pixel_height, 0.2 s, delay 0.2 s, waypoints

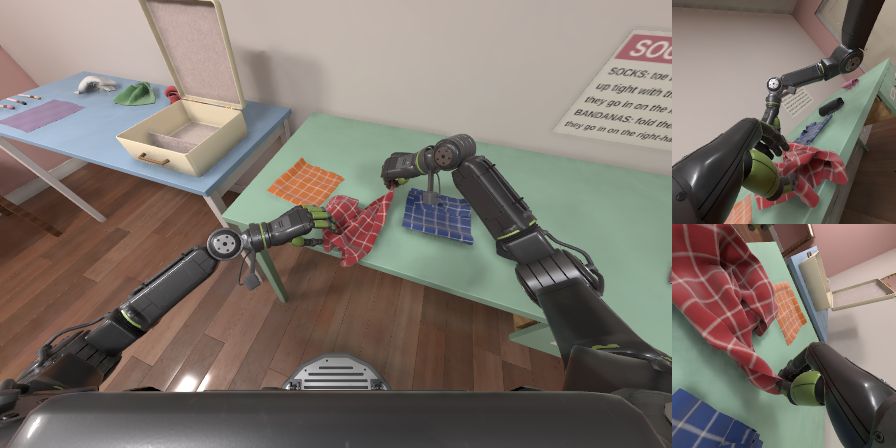R 172 462 508, 14 90 40, -94 0 34, 0, tips 16 48 123, 21 55 127, 4 51 126, -13 47 122, -27 49 110. L -27 459 323, 65 70 28, -66 71 -26, 35, tips 15 -22 124, 21 -72 125, 4 -72 125, -13 -72 122, -28 -74 109. Base. Head 0 52. Camera 720, 0 79 61, 100 0 0

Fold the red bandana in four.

R392177288499499501501t504530483i498475489m502489494r500501500l500501500 L321232268492493496502t500500500i500499500m500499500r500500500l500499500 B500499500
